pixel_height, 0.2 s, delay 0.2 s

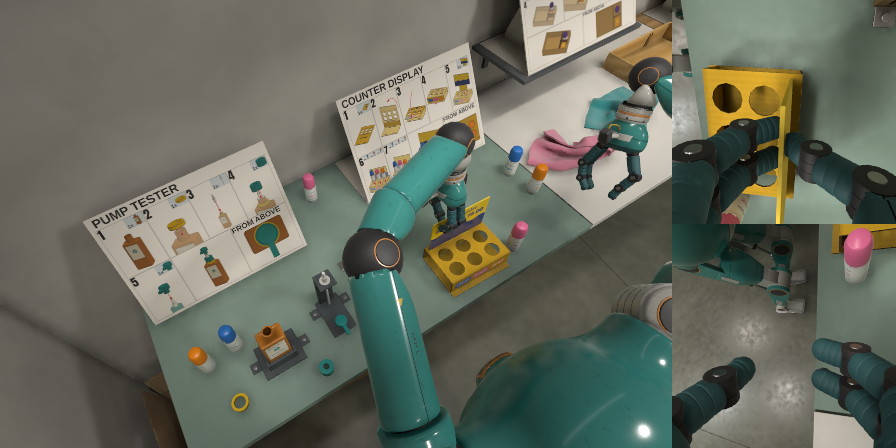R 531 753 589, -20 85 -49, -56 31 77, 38, tips 0 -29 146, 12 27 147, -12 27 147. L 190 802 546, 4 99 -10, -46 11 88, 0, tips 0 7 144, 12 -7 146, -12 -7 146. Base. Camera 945, -6 82 57, 100 7 0

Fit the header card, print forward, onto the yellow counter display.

R600186192500500500501t500500500i500500500m500500500 L444221146499500500500t500478487i500519490m500520489 B500500500
